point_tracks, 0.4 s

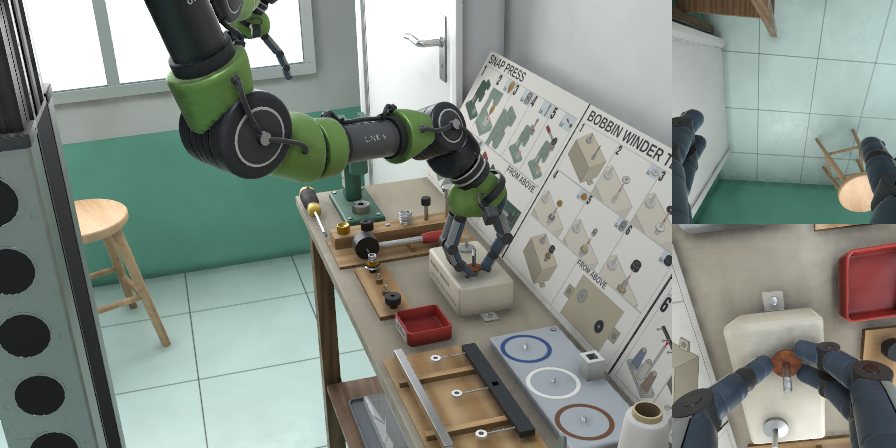R 217 61 1297, 5 91 42, -98 13 -17, 18, tips 0 -18 146, 12 17 147, -12 17 147. L -181 -329 1850, 6 91 42, -98 14 -16, 126, tips 0 75 145, 12 -74 147, -12 -74 147. Base. Camera 689, -6 -91 -42
0: (476.3, 191.2, 1.247)
1: (485.8, 260.7, 1.300)
2: (462.9, 264.0, 1.294)
3: (0.000, -0.018, 0.146)
4: (0.012, 0.017, 0.147)
5: (-0.012, 0.017, 0.147)
10: (247.8, 20.6, 1.800)
11: (220.8, 78.7, 1.838)
12: (286.0, 71.3, 1.861)
13: (0.000, 0.075, 0.145)
14: (0.012, -0.074, 0.147)
15: (-0.012, -0.074, 0.147)
base: (0.000, 0.000, 0.000)

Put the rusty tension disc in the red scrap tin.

0: (476.4, 183.8, 1.242)
1: (481.5, 254.5, 1.294)
2: (467.4, 256.5, 1.290)
3: (0.000, -0.014, 0.144)
4: (0.012, 0.015, 0.146)
5: (-0.012, 0.015, 0.146)
10: (247.9, 20.6, 1.800)
11: (220.8, 78.7, 1.838)
12: (286.0, 71.3, 1.861)
